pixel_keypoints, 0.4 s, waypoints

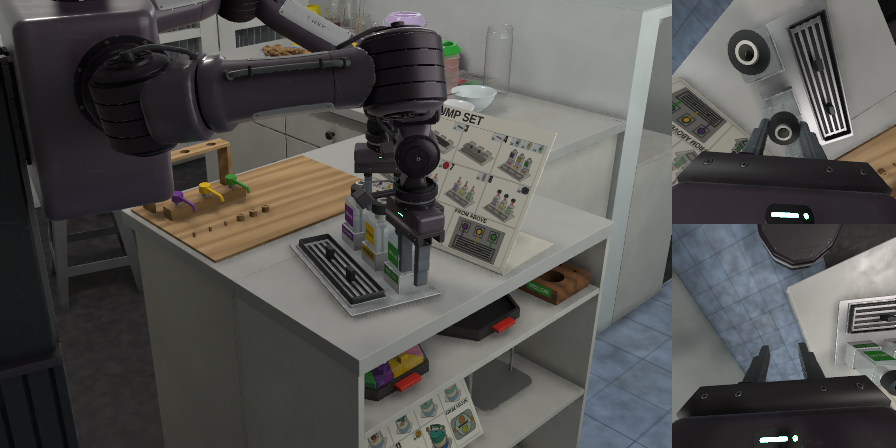R 125 76 1284, 2 90 43, -40 -39 83, 40. L 93 -41 1576, 1 90 43, -100 -1 5, 42. Base. Camera 783, -1 -90 -43

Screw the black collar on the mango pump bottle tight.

R577467501584581500567557500 L546383500527467500565468500 B500500500
